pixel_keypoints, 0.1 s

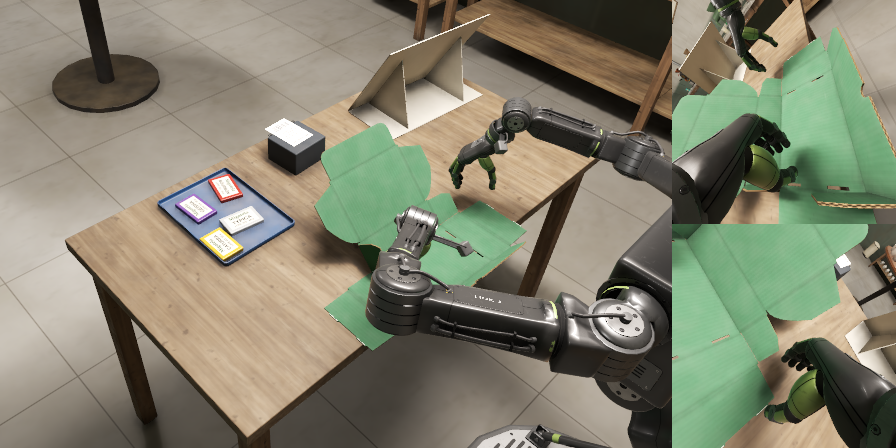R 356 -102 1648, 18 78 60, -92 -9 39, 71, tips 15 4 125, 21 90 125, 4 89 125, -12 89 122, -28 92 108. L 175 81 1447, -19 69 70, -37 61 -70, 30, tips 15 -25 124, 21 -69 126, 4 -69 125, -12 -70 121, -28 -72 109. Base. Camera 1921, 5 -72 -69

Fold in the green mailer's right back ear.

R632379518653442511618434520t500500500i500500500m500500500r500500500l500500500 L589509531574575527582559522t500500500i500500500m500500500r500499500l500499500 B500500500
